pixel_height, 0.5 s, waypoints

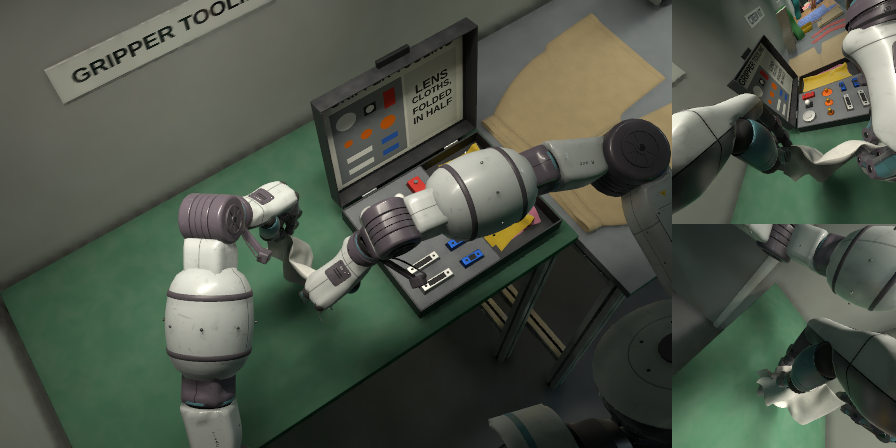R -71 1305 583, -15 95 28, -83 3 -55, 0, tips 21 49 154, 30 64 155, 6 61 155. L -156 1247 692, 3 100 4, -55 5 -83, 0, tips 21 -51 151, 31 -67 154, 6 -65 152. Base. Camera 1490, -4 87 49, 100 4 0

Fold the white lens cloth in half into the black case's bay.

R332294198478507490500t504527490i499483492m501492495 L286228227497523503500t502484494i498512495m500502499 B500500500
